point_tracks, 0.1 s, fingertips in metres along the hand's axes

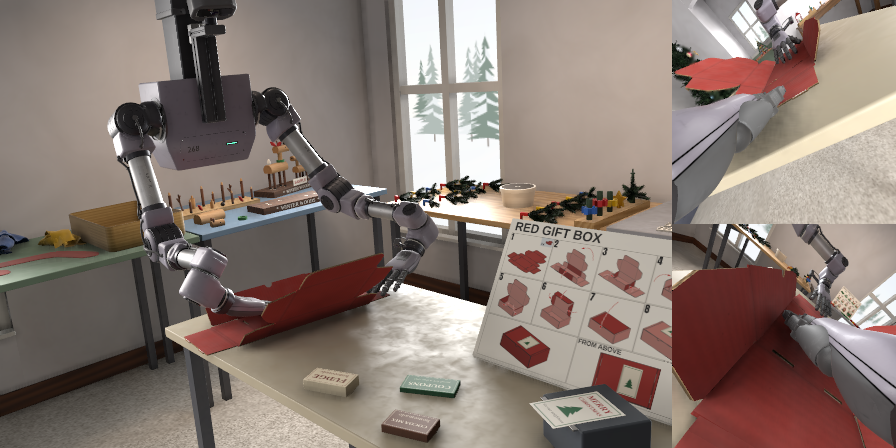R -201 281 1645, 25 91 35, 75 -41 53, 29, tips 56 104 74, 30 143 97, 5 153 102, -20 145 97, -44 123 85. L 160 207 1842, -8 100 4, 65 2 76, 29, tips 56 -104 74, 30 -142 98, 5 -152 103, -20 -143 99, -45 -123 84. Base. Camera 1366, -9 -97 -23
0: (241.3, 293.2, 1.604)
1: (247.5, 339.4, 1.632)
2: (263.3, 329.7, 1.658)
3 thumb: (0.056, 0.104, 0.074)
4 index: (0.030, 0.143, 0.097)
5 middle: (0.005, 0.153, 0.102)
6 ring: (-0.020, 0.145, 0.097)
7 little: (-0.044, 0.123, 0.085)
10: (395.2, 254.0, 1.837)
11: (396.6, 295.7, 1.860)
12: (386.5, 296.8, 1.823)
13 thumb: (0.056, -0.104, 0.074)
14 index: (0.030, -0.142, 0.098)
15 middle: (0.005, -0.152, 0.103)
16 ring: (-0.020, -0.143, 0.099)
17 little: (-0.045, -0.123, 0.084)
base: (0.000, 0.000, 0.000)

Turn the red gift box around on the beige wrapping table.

0: (239.8, 293.8, 1.604)
1: (245.7, 339.9, 1.633)
2: (260.7, 331.0, 1.658)
4 index: (0.030, 0.144, 0.096)
5 middle: (0.005, 0.147, 0.109)
6 ring: (-0.020, 0.145, 0.098)
10: (392.6, 257.0, 1.838)
11: (393.5, 298.3, 1.861)
12: (386.5, 299.7, 1.835)
14 index: (0.030, -0.142, 0.096)
15 middle: (0.005, -0.141, 0.114)
16 ring: (-0.020, -0.141, 0.102)
17 little: (-0.044, -0.124, 0.084)
base: (0.001, -0.039, 0.047)
